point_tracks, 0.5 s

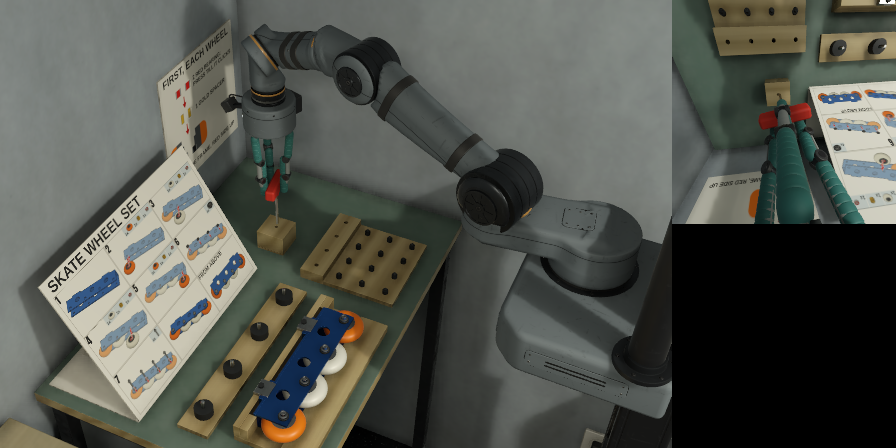R -125 -80 1827, 0 77 64, 26 62 -74, 30. Base. Camera 1304, 1 -75 -66
0: (269.2, 132.2, 1.750)
1: (269.1, 175.5, 1.845)
2: (274.4, 190.1, 1.808)
base: (0.000, 0.000, 0.000)

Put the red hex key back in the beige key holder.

0: (267.5, 133.5, 1.762)
1: (269.5, 180.8, 1.846)
2: (269.8, 186.8, 1.830)
